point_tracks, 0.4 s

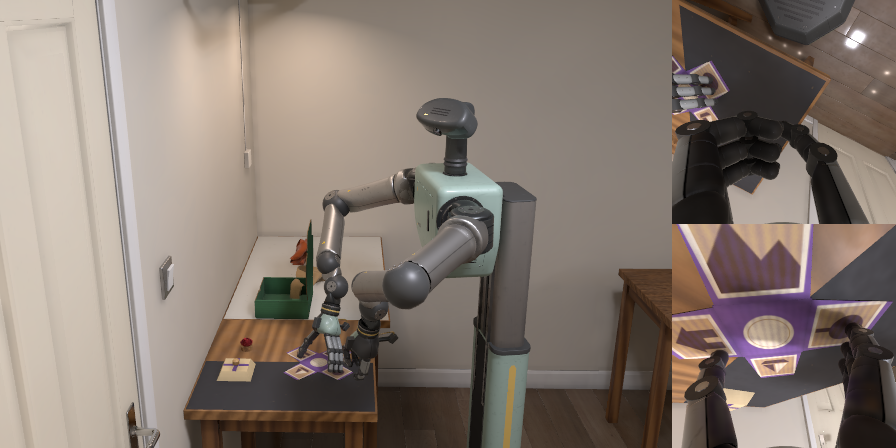R -56 422 2103, -24 97 -4, 73 15 -66, 126, tips 0 -76 144, 23 76 146, 0 74 146, -23 74 146. L 59 413 1870, -17 86 48, 29 51 -81, 0, tips 0 0 145, 23 -11 108, 0 -11 108, -23 -11 108. Base. Camera 1073, 0 -95 -31
0: (326.4, 321.5, 2.108)
1: (300.5, 352.8, 2.152)
2: (334.3, 366.3, 2.055)
3: (0.000, -0.076, 0.144)
4: (0.023, 0.076, 0.146)
5: (0.000, 0.074, 0.146)
6: (-0.023, 0.074, 0.146)
10: (364.5, 339.2, 1.812)
11: (357.5, 375.6, 1.862)
12: (355.2, 370.6, 1.878)
13: (0.000, 0.000, 0.145)
14: (0.023, -0.011, 0.108)
15: (0.000, -0.011, 0.108)
16: (-0.023, -0.011, 0.108)
base: (0.000, 0.000, 0.000)

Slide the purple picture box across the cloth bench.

0: (319.5, 329.8, 2.068)
1: (294.1, 363.4, 2.101)
2: (329.3, 374.7, 2.019)
3: (0.000, -0.066, 0.148)
4: (0.023, 0.067, 0.149)
5: (0.000, 0.074, 0.147)
10: (364.2, 339.3, 1.812)
11: (357.2, 375.6, 1.862)
12: (354.9, 370.6, 1.878)
14: (0.023, -0.011, 0.109)
15: (0.000, -0.012, 0.108)
16: (-0.023, -0.011, 0.109)
